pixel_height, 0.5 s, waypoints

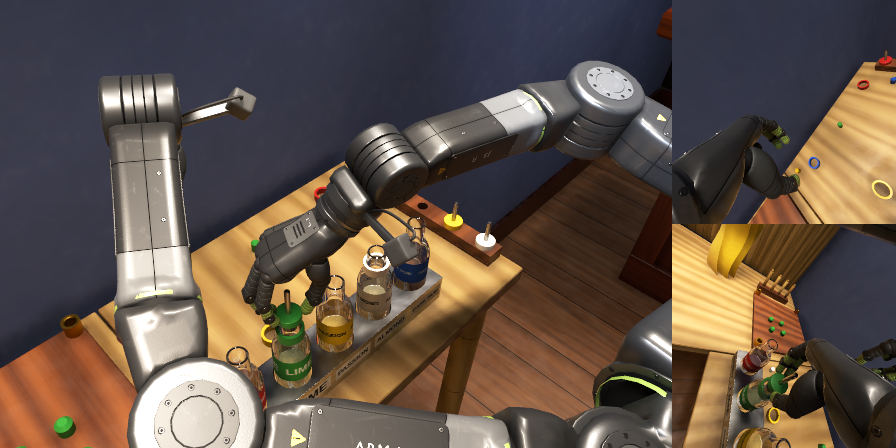R -57 587 468, -9 100 -2, -95 -9 -30, 27, tips 15 24 124, 24 67 126, 6 67 125, -10 43 56, -22 42 51. L -210 514 597, 0 100 0, 37 0 -93, 49, tips 15 -15 124, 24 -79 125, 6 -79 125, -10 -40 66, -21 -39 60. Base. Camera 775, 0 69 73, 100 0 0

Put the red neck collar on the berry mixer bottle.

R290275245500500500515t500492500i499510500m500510500r500499502l500499501 L182157303500500500499i501500500m500500500r500500500l500500500 B500500500
